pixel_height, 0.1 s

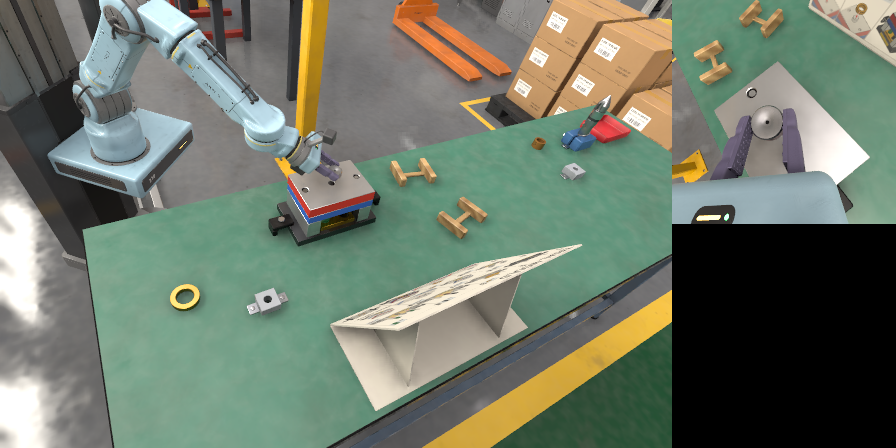R 73 604 694, 83 55 -3, -4 0 -100, 34. Camera 765, 10 74 66, 99 -13 0

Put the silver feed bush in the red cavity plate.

R331176156501500500489
